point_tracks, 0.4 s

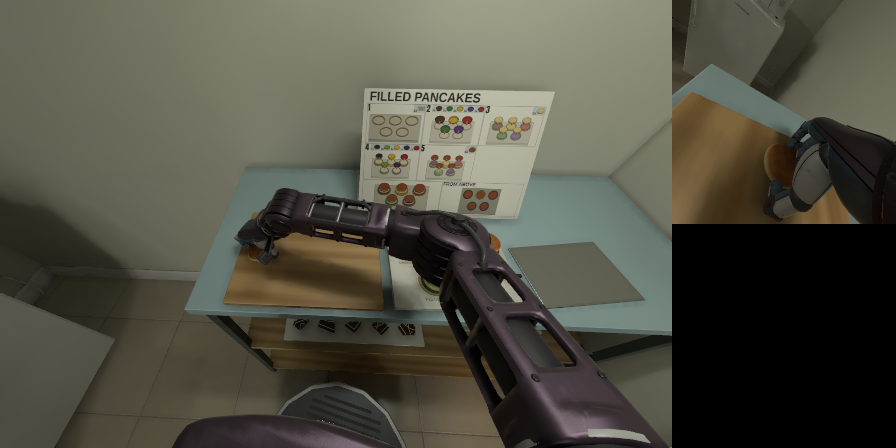R -180 66 586, -1 63 78, -91 -32 25, 27, tips 13 12 91, 13 67 91, 5 37 55, -8 34 50, -18 34 46. Base. Camera 508, 0 -63 -78
0: (244.7, 218.3, 0.493)
1: (267.2, 254.8, 0.580)
2: (250.3, 247.8, 0.592)
3: (0.013, 0.012, 0.091)
4: (0.013, 0.067, 0.091)
5: (0.005, 0.037, 0.055)
6: (-0.008, 0.034, 0.050)
7: (-0.018, 0.034, 0.046)
base: (0.000, 0.000, 0.000)

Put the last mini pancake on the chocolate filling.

0: (242.5, 213.9, 0.482)
1: (262.7, 250.5, 0.571)
2: (251.4, 245.8, 0.579)
3: (0.013, 0.016, 0.090)
4: (0.014, 0.062, 0.091)
5: (0.005, 0.037, 0.054)
6: (-0.009, 0.035, 0.049)
7: (-0.018, 0.035, 0.044)
